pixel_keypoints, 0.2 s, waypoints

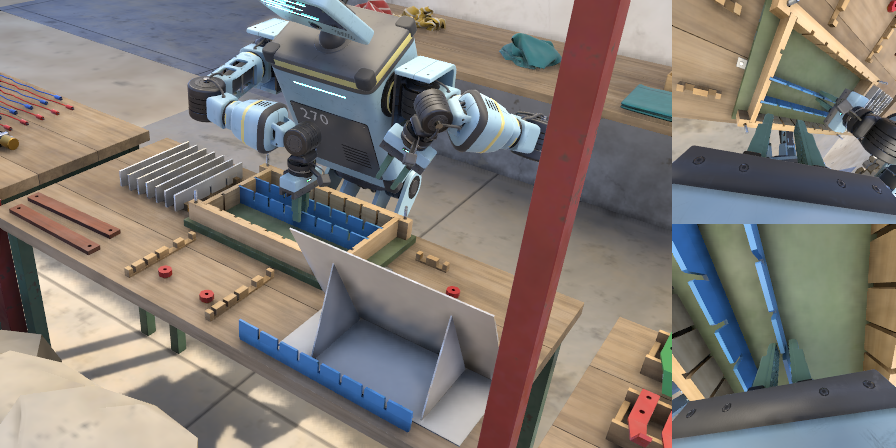R -90 -23 1832, -5 86 51, -58 39 -71, 16. L 118 -103 1655, -40 63 67, -81 -59 6, 30. Base. Camera 960, 5 -86 -51

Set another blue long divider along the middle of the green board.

R465421500469480501458490499 L576375500542421500560441500 B500500500
